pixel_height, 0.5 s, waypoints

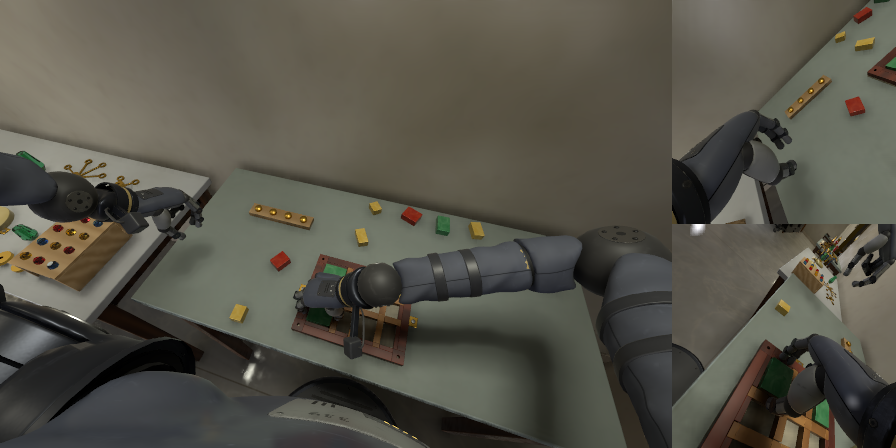R -35 597 199, -2 100 3, -96 -2 28, 63, tips 15 7 124, 23 85 126, 6 85 125, -10 41 60, -22 40 55. L -333 470 344, 0 100 0, -44 0 -90, 25, tips 15 -27 125, 24 -67 125, 6 -67 125, -10 -40 66, -21 -39 60. Base. Camera 633, 0 80 60, 100 0 0

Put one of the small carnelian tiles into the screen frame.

R319309048498500499498t500502500i500500500m501499500r500500504l500500503 L187227164t500500500i500499500m500500500r500500500l500500500 B500500500
